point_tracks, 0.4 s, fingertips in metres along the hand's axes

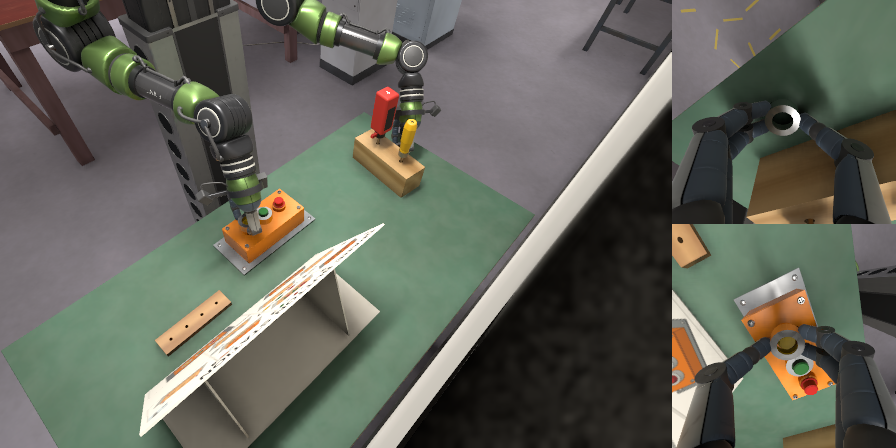R -188 -5 827, -13 55 83, -48 -76 43, 27, tips 0 -21 144, 12 23 146, -12 24 147. L 185 -218 1104, -6 61 79, 16 79 -59, 28, tips 0 23 145, 12 -22 145, -12 -22 145. Base. Camera 1604, 6 -61 -79
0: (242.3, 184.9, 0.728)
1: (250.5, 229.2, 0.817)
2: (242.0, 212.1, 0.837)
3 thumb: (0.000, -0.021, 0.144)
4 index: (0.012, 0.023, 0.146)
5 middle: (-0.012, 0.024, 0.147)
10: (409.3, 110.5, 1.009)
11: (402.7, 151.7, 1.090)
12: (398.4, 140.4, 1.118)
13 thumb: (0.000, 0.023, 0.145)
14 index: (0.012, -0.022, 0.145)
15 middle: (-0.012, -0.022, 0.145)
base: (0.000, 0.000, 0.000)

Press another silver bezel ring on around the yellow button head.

0: (238.6, 182.6, 0.728)
1: (248.6, 225.5, 0.819)
2: (242.8, 214.1, 0.834)
3 thumb: (0.000, 0.010, 0.127)
4 index: (0.012, -0.007, 0.133)
5 middle: (-0.012, -0.007, 0.134)
10: (409.3, 110.5, 1.009)
11: (402.0, 149.9, 1.094)
12: (399.0, 142.1, 1.114)
13 thumb: (0.000, -0.010, 0.128)
14 index: (0.012, 0.006, 0.133)
15 middle: (-0.012, 0.007, 0.132)
